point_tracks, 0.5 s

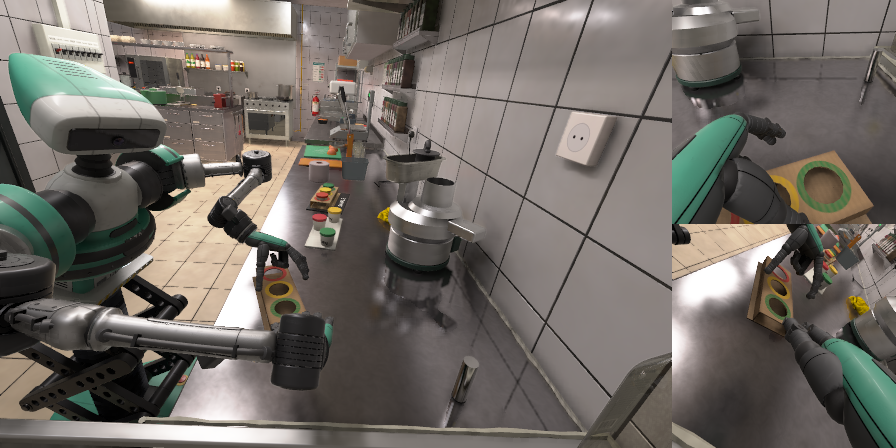R -62 247 510, -1 86 51, -5 -51 86, 30, tips 56 104 75, 27 143 97, 5 154 102, -18 145 97, -40 123 85. L -131 137 740, 23 97 -12, -94 19 -29, 96, tips 16 9 124, 24 -104 124, 6 -105 126, -10 -42 58, -22 -41 52. Base. Camera 1345, 7 -90 -43
0: (293.9, 320.6, 0.449)
1: (297.1, 384.7, 0.489)
2: (298.6, 357.0, 0.532)
3: (0.056, 0.104, 0.075)
4: (0.027, 0.143, 0.097)
5: (0.005, 0.154, 0.102)
6: (-0.018, 0.145, 0.097)
7: (-0.040, 0.123, 0.085)
10: (270.8, 231.5, 0.754)
11: (256.8, 285.3, 0.723)
12: (304.1, 273.7, 0.757)
13: (0.016, 0.009, 0.124)
14: (0.024, -0.104, 0.124)
15: (0.006, -0.105, 0.126)
16: (-0.010, -0.042, 0.058)
17: (-0.022, -0.041, 0.052)
base: (0.000, 0.000, 0.000)

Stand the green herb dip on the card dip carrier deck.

0: (294.3, 321.0, 0.449)
1: (297.3, 385.2, 0.489)
2: (298.8, 357.6, 0.531)
4: (0.027, 0.144, 0.097)
10: (294.0, 207.7, 0.856)
11: (281.3, 253.9, 0.831)
12: (321.0, 246.0, 0.873)
13: (0.015, 0.012, 0.123)
14: (0.024, -0.106, 0.124)
15: (0.006, -0.106, 0.125)
16: (-0.010, -0.041, 0.065)
17: (-0.021, -0.040, 0.057)
